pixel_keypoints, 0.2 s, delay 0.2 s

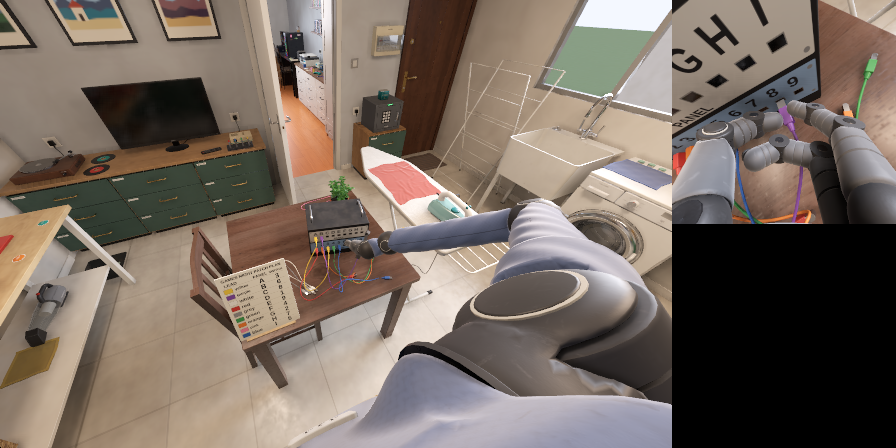R 102 120 1202, -10 6 99, 90 42 6, 0, tips 0 -13 167, 15 13 176, -15 -25 119. Base. Camera 1736, 0 -72 -69

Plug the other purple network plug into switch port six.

R524535502t500510494i500487495m500500500 B500500500
